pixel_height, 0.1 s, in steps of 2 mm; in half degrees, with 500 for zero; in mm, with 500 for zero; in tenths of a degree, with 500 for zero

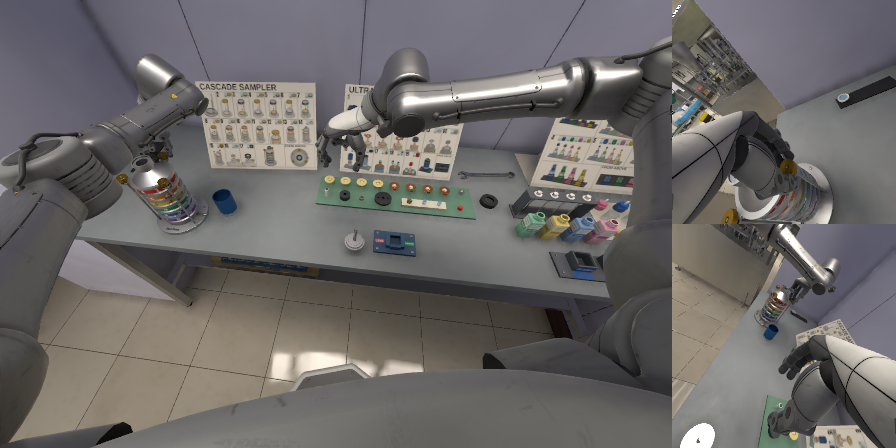R 13 410 479, 0 100 0, -93 0 36, 57, tips 13 14 134, 25 88 136, 7 88 135, -11 44 71. L -514 475 599, 0 100 0, 97 0 26, 20, tips 15 -30 135, 26 -66 136, 7 -66 136, -11 -44 71. Base. Camera 1482, 0 81 59, 100 0 0

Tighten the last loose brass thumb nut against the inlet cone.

R340163536500500500499t500500500i500500500m500499500r500500500 L160153503500500500482t504470488i497512494m499512493r500500498 B500500500
